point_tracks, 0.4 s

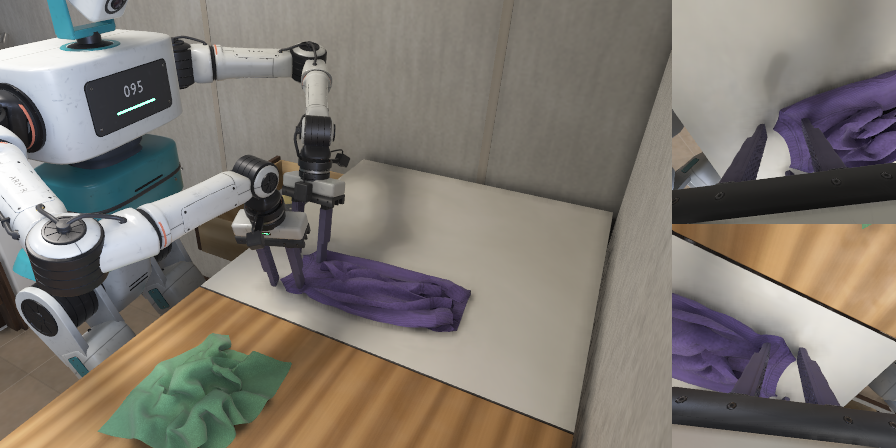R -97 110 994, 13 73 67, -97 -5 25, 42. L -58 61 1078, -8 95 30, 83 23 -51, 55. Base. Camera 1417, -1 -86 -51
0: (272.9, 235.6, 0.913)
1: (300.9, 279.7, 0.986)
2: (271.3, 277.2, 1.001)
10: (311.7, 197.3, 1.041)
11: (322.1, 255.7, 1.058)
12: (294.3, 246.7, 1.097)
base: (0.000, 0.000, 0.000)

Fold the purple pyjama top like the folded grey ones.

0: (277.2, 237.2, 0.911)
1: (300.9, 281.1, 0.987)
2: (278.4, 279.0, 0.998)
10: (315.2, 199.3, 1.040)
11: (320.9, 256.0, 1.064)
12: (303.3, 250.4, 1.088)
